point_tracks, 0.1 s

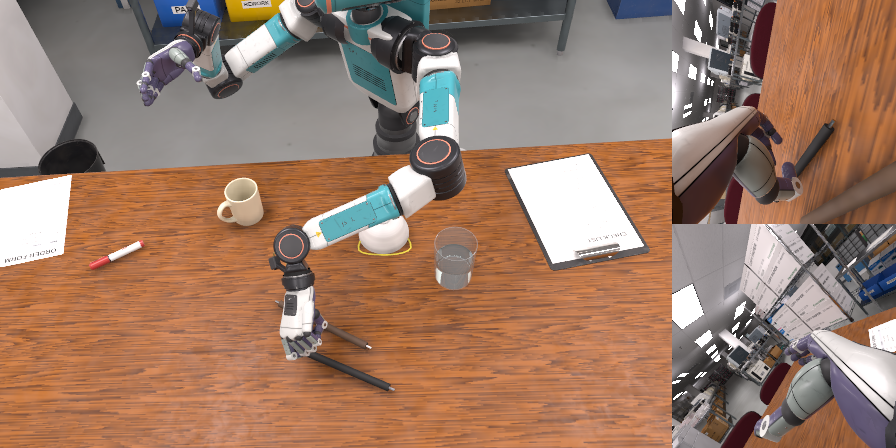R -343 -289 1268, 35 74 -58, -94 31 -17, 93, tips 15 -10 122, 21 103 119, 4 105 123, -13 105 119, -28 101 98. L -41 248 1236, 52 69 50, 45 -72 52, 14, tips 17 -25 104, 17 -71 105, 7 -36 86, -9 -31 78, -18 -32 70. Camera 1165, -10 -62 -78
0: (159.1, 50.2, 1.338)
1: (196.2, 76.1, 1.278)
2: (142.6, 91.0, 1.259)
3: (0.015, -0.010, 0.122)
4: (0.021, 0.103, 0.119)
5: (0.004, 0.105, 0.123)
6: (-0.013, 0.105, 0.119)
7: (-0.028, 0.101, 0.098)
10: (280.9, 308.9, 1.177)
11: (318.6, 338.8, 1.245)
12: (310.7, 352.7, 1.227)
13: (0.017, -0.025, 0.104)
14: (0.017, -0.071, 0.105)
15: (0.007, -0.036, 0.086)
16: (-0.009, -0.031, 0.078)
17: (-0.018, -0.032, 0.070)

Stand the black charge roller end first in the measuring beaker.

0: (159.2, 50.2, 1.338)
1: (196.1, 76.1, 1.278)
2: (142.6, 90.9, 1.259)
10: (281.5, 309.8, 1.177)
11: (319.1, 339.6, 1.246)
12: (311.2, 353.6, 1.228)
17: (-0.018, -0.032, 0.071)
